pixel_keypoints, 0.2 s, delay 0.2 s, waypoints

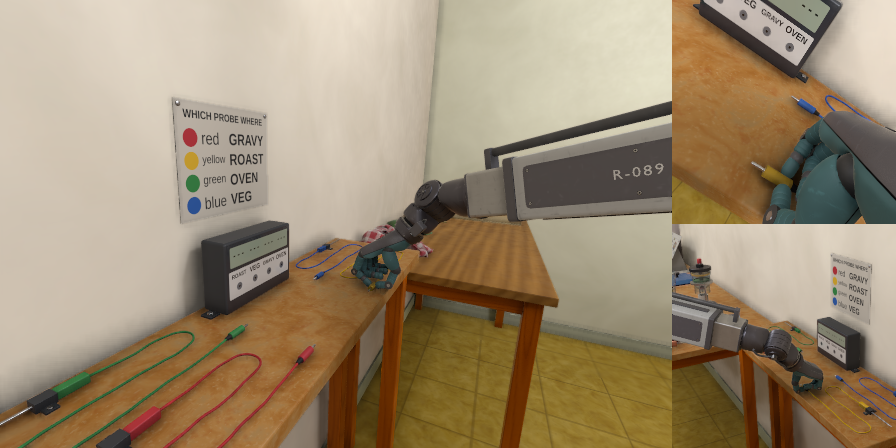R 80 141 737, -8 99 9, -91 -11 41, 0, tips 17 35 104, 19 57 104, 7 36 87, -9 31 78, -18 32 70. Base. Camera 293, 3 -98 -22

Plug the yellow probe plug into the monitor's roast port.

R541511497541595496529591499t501504498i501495497m500498495r500499496l502499496 B500500500
